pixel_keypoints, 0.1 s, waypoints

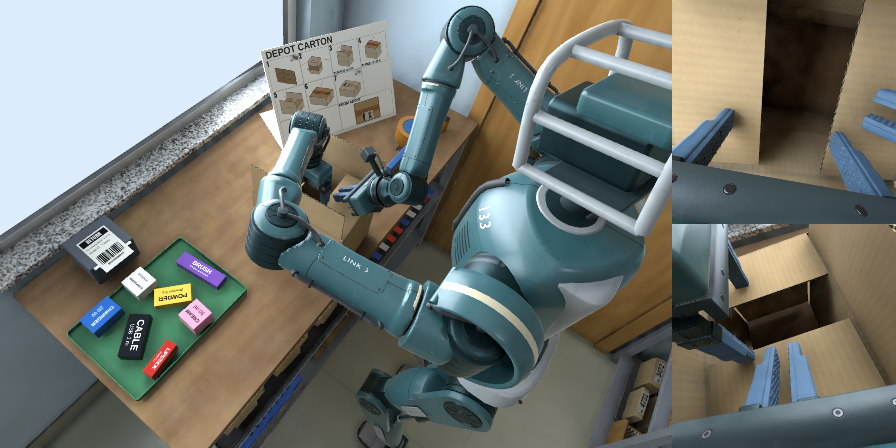R 12 -69 1050, -63 0 78, 61 -62 49, 11. L -73 -72 1059, -9 56 82, 79 54 -29, 99. Base. Camera 1038, 9 -56 -82

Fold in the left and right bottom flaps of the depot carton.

R546428461503443462513428466 L469404505489476502448436506 B500500500
